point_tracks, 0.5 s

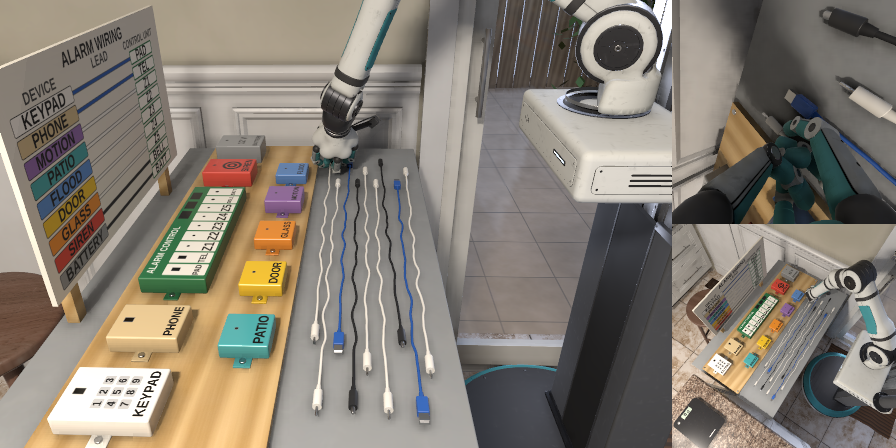R -10 -154 1336, -9 39 92, -47 79 -38, 16, tips 0 31 91, 12 -4 146, 0 -4 127, -8 11 146, 16 6 109. Base. Camera 1377, -1 -87 -49
0: (335.0, 133.9, 1.226)
1: (334.2, 154.9, 1.343)
2: (327.2, 165.8, 1.329)
3: (0.000, 0.031, 0.091)
4: (0.012, -0.004, 0.146)
5: (0.000, -0.004, 0.127)
6: (-0.008, 0.011, 0.146)
7: (0.016, 0.006, 0.109)
base: (0.000, 0.000, 0.000)

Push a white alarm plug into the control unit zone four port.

0: (334.3, 135.1, 1.227)
1: (338.0, 154.5, 1.345)
2: (328.0, 167.8, 1.330)
3: (0.000, 0.028, 0.100)
4: (0.018, -0.004, 0.148)
5: (-0.009, -0.011, 0.113)
6: (-0.006, 0.017, 0.148)
7: (0.021, 0.006, 0.098)
